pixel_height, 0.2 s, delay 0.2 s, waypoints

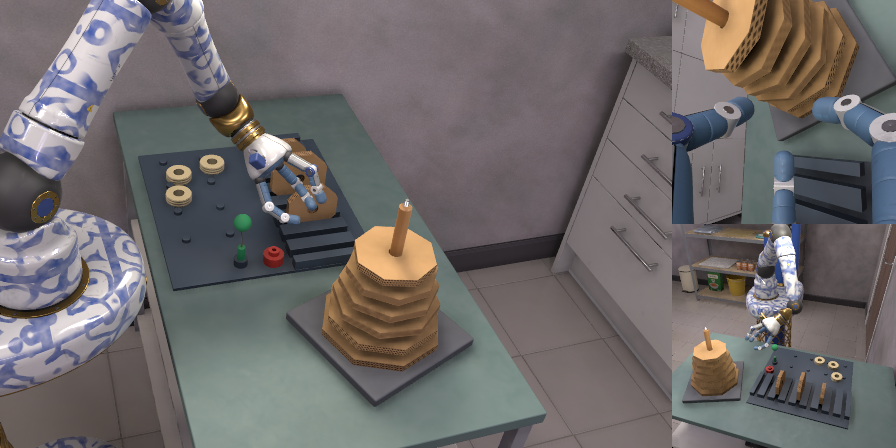R 49 890 1129, 71 56 -43, -53 82 21, 51, tips 0 -34 147, 29 17 146, -29 17 147. Base. Camera 1091, 7 63 77, 99 -11 0

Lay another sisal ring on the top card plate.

R262190183508484530525t500488500i511507500m489506500 B500499500
